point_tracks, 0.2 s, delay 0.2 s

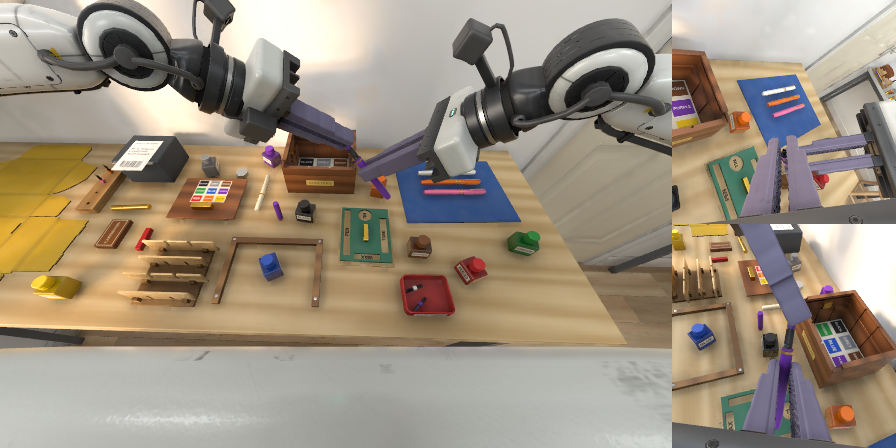R 59 -96 394, -64 15 75, 42 -75 51, 12. L 11 -141 371, 77 10 63, 64 -15 -76, 8. Base. Head 0 56. Camera 453, 0 -56 -83
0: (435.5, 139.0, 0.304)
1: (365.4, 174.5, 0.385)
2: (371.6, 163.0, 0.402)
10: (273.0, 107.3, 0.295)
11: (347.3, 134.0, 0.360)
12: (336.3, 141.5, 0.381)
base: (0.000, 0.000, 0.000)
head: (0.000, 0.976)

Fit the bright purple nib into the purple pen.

0: (435.2, 138.4, 0.303)
1: (366.2, 171.7, 0.388)
2: (370.1, 164.5, 0.398)
10: (281.7, 117.4, 0.301)
11: (351.6, 143.1, 0.369)
12: (343.6, 148.0, 0.384)
head: (-0.002, 0.976)
